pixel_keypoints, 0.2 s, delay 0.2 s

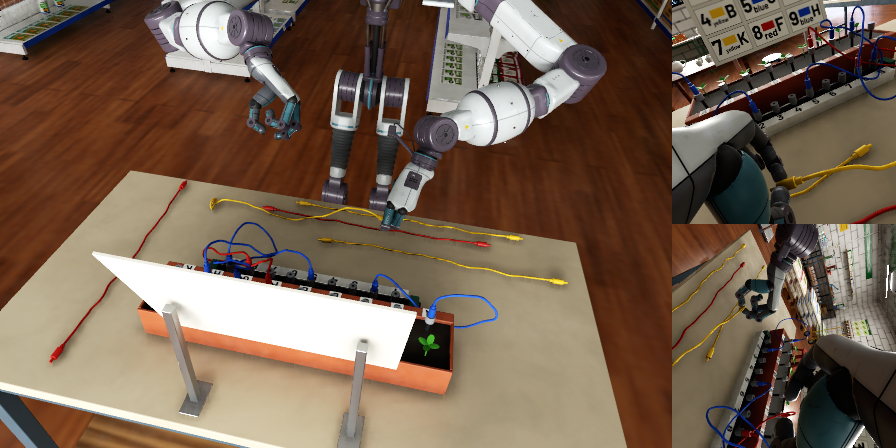R -159 -203 1106, -31 95 8, 89 32 -32, 11, tips 24 36 133, 26 81 135, 9 54 93. L 128 -1 1202, -26 66 70, 26 -65 71, 0, tips 23 -45 132, 28 -71 135, 9 -55 79. Base. Camera 861, 4 -75 -66

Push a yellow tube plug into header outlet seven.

R466285491446358490455362492t500500501i500499499m500500500 L569437474540472476538480476t503487494i502512493m500500500 B500500500
